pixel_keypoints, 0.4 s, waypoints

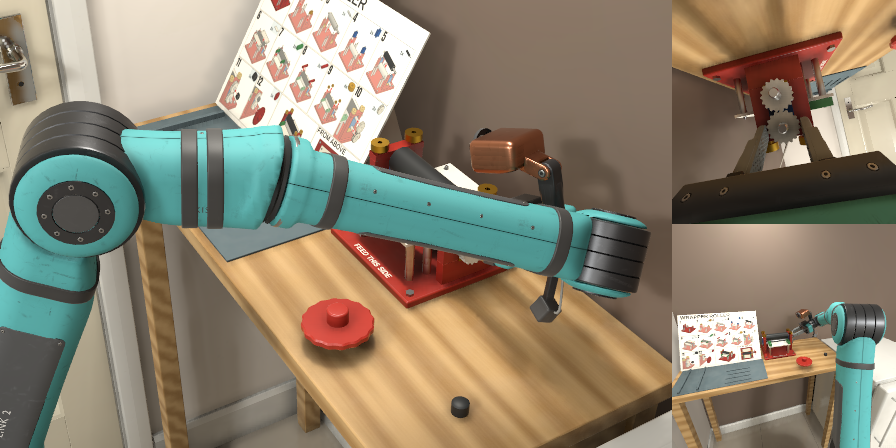R 185 -2 1281, -46 -15 87, -87 28 -41, 44. Base. Camera 837, 0 -82 -57

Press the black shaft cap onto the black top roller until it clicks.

R718540471679518476637540476 B500500500
